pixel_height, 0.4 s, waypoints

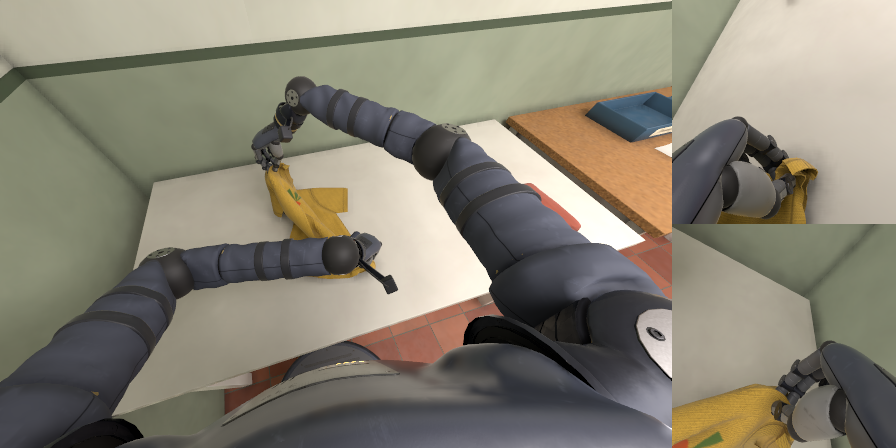R -178 436 495, 0 100 0, -100 0 10, 0, tips 16 45 123, 20 60 125, 3 58 125, -13 54 122, -28 56 109. L 81 567 260, -1 100 0, -61 -1 -79, 0, tips 16 -47 121, 19 -62 126, 4 -58 124, -13 -55 121, -28 -57 110. Base. Head -13 55. Camera 597, 0 82 57, 100 0 0

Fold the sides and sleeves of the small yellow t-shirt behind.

R273179124500499500500t503527486i500482493m501491496r500500500l500500500 L371267028500502500500t503478488i500521492m500505498r500500500l500500500
